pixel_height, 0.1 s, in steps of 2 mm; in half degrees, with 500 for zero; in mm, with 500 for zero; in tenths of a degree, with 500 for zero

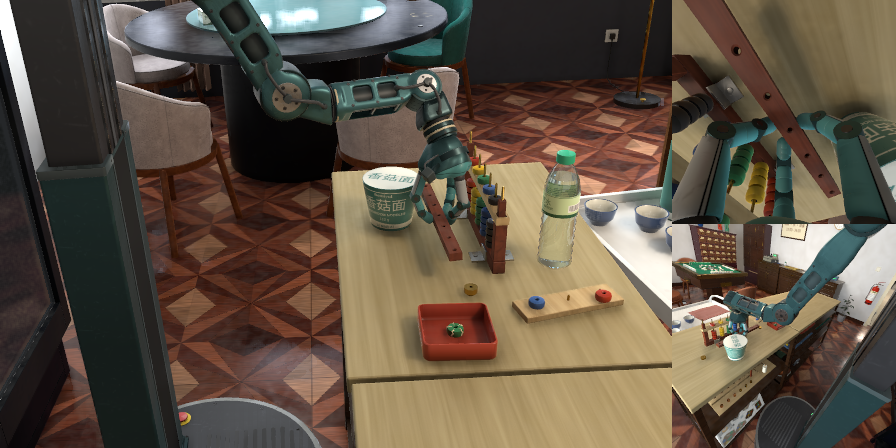R 184 634 1256, 0 100 0, -56 0 83, 25, tips 0 -18 150, 22 13 152, -16 9 150. Base. Camera 1492, -2 46 89, 100 4 0

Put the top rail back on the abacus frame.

R448191452500500500485t500505498i485492494m507496497 B500500500
